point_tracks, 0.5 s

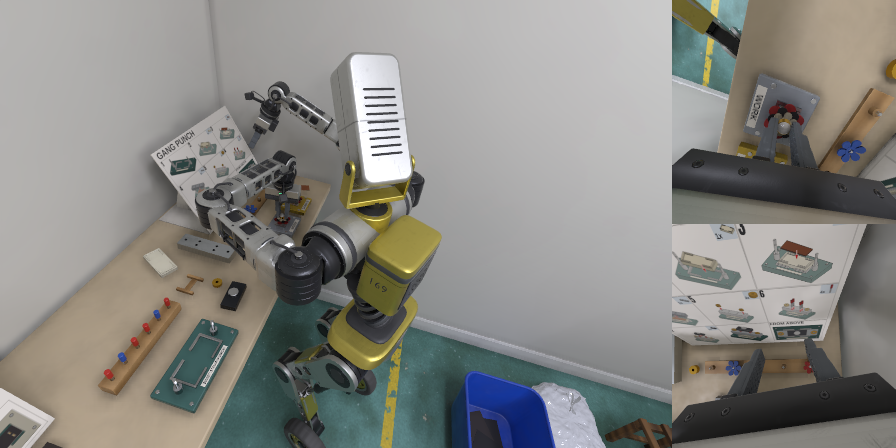R -302 -309 1183, -54 61 58, 8 -65 76, 56. L -188 -35 1122, -13 74 66, -98 -17 0, 18. Base. Camera 787, 13 -75 -65
0: (267.0, 113.3, 1.113)
1: (250.7, 144.3, 1.154)
2: (256.3, 135.0, 1.211)
10: (282.4, 185.0, 1.043)
11: (276.3, 212.1, 1.121)
12: (286.8, 214.0, 1.122)
base: (0.000, 0.000, 0.000)

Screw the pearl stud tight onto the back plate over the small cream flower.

0: (267.0, 113.2, 1.113)
1: (250.7, 144.2, 1.153)
2: (256.3, 134.9, 1.211)
10: (282.4, 184.9, 1.043)
11: (274.1, 211.7, 1.121)
12: (288.9, 214.2, 1.122)
